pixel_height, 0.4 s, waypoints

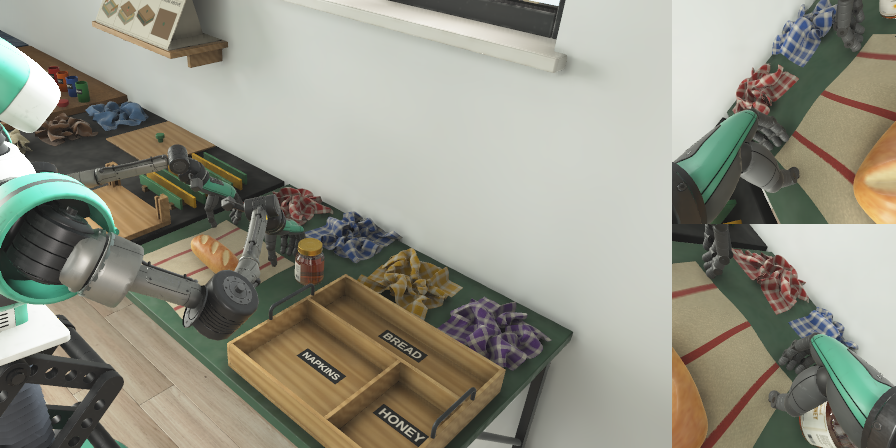R -101 865 1261, 0 100 0, 41 0 91, 41, tips 15 19 124, 21 75 125, 4 75 125, -12 76 121, -28 78 109. L -263 868 1420, 0 100 0, -91 0 -42, 42, tips 15 -19 124, 21 -75 125, 4 -75 125, -12 -76 122, -27 -78 109. Base. Camera 888, 2 52 85, 100 -5 0

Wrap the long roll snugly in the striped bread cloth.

R279256020500500500501t500499500i500500500m500500500r500500500l500500500 L224221017500500500501t500500499i500500500m500500500r500500500l500500500 B500500500
